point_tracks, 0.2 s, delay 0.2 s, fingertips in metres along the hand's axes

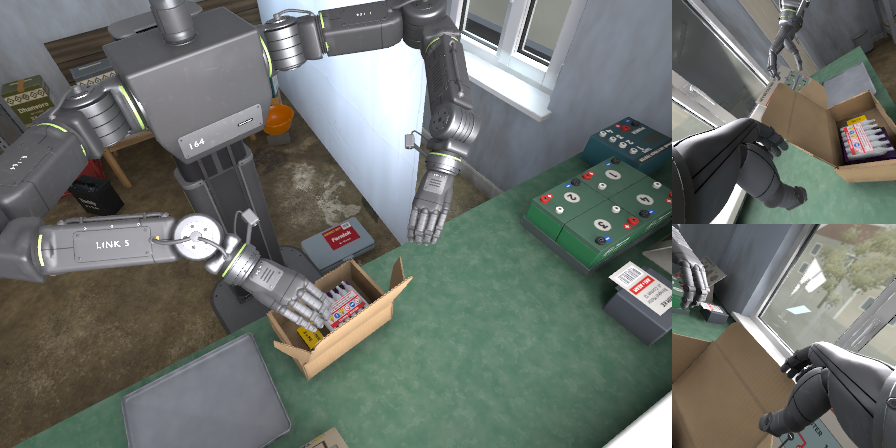R -43 131 633, 42 63 65, 78 11 -62, 57, tips 13 4 104, 18 74 105, 4 75 105, -11 75 102, -23 76 91. L 161 8 763, -2 77 64, 42 -57 71, 50, tips 13 -8 104, 18 -71 105, 3 -71 105, -10 -71 102, -23 -73 92. Base. Camera 1616, -8 -65 -75
0: (268.5, 262.3, 0.555)
1: (291.2, 298.5, 0.657)
2: (326.6, 310.1, 0.609)
3 thumb: (0.013, 0.004, 0.104)
4 index: (0.018, 0.074, 0.105)
5 middle: (0.004, 0.075, 0.105)
6 ring: (-0.011, 0.075, 0.102)
7 little: (-0.023, 0.076, 0.091)
10: (428.2, 174.8, 0.687)
11: (422.6, 217.2, 0.788)
12: (412.9, 238.0, 0.738)
13 thumb: (0.013, -0.008, 0.104)
14 index: (0.018, -0.071, 0.105)
15 middle: (0.003, -0.071, 0.105)
16 ring: (-0.010, -0.071, 0.102)
17 little: (-0.023, -0.073, 0.092)
base: (0.000, 0.000, 0.000)

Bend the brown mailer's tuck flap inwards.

0: (308.6, 261.4, 0.545)
1: (332.3, 295.2, 0.648)
2: (361.3, 318.6, 0.589)
4 index: (0.018, 0.075, 0.105)
7 little: (-0.023, 0.077, 0.091)
10: (428.3, 175.0, 0.687)
11: (422.6, 217.4, 0.787)
12: (412.9, 238.2, 0.738)
14 index: (0.018, -0.070, 0.105)
15 middle: (0.003, -0.070, 0.105)
17 little: (-0.023, -0.072, 0.091)
